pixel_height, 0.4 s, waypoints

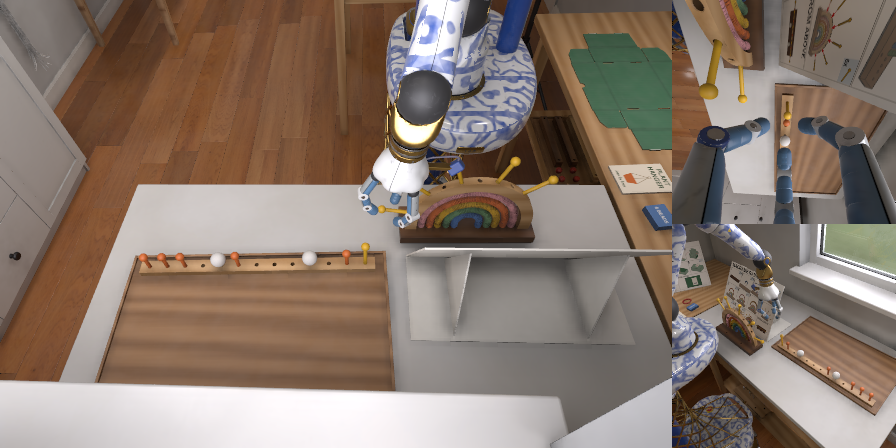R 69 639 500, -13 99 2, -46 -5 -89, 38, tips 0 -27 146, 23 14 147, -23 14 146. Base. Camera 836, -4 81 59, 100 4 0

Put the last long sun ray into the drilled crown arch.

R365237114497505485500t500500500i500500500m500500500 B500500500
